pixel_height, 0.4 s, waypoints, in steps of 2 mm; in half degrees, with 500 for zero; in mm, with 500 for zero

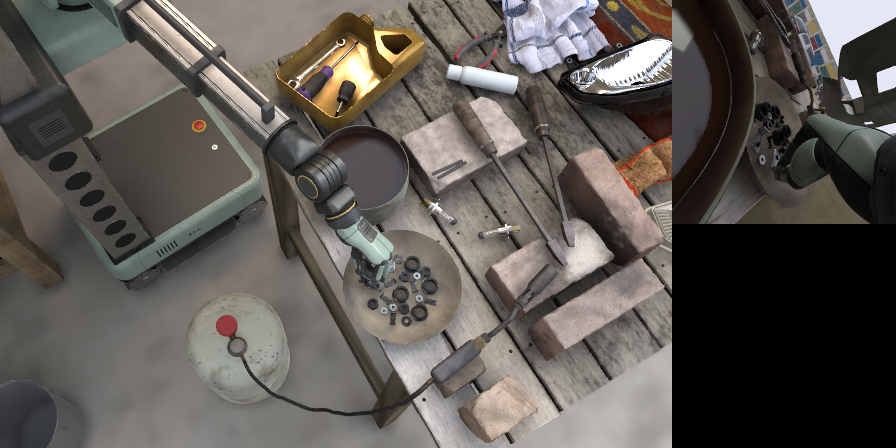R 73 1158 381, -11 87 -48, 92 -10 -39, 0, tips 15 40 124, 16 52 126, 6 44 73, -10 40 65. Camera 2093, 1 92 39, 100 -1 0

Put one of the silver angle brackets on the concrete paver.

R369265486500500500500t501511496i502489495m500500495r500500495
